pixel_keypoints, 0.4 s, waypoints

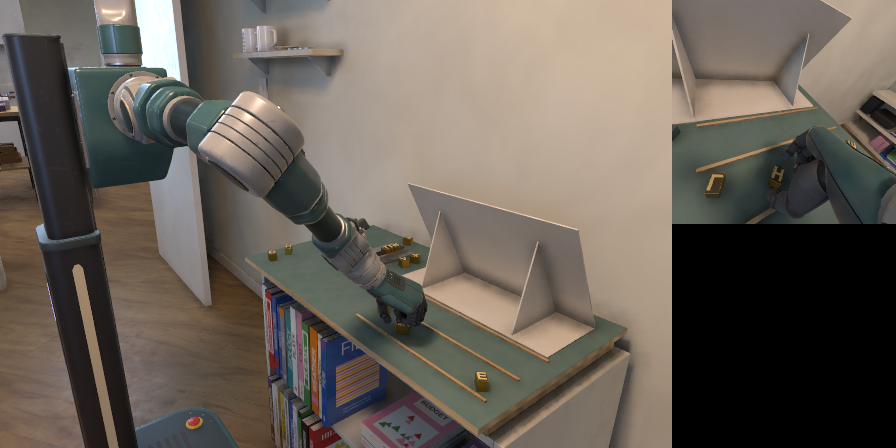R 134 191 927, 8 79 61, 98 4 -18, 27, tips 15 18 124, 15 76 125, 6 44 74, -10 40 66, -21 40 59. Base. Camera 569, -1 -95 -32

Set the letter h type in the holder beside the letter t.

R566581506554642505575645506t500503500i500498500r500500500l499500499 B500500500
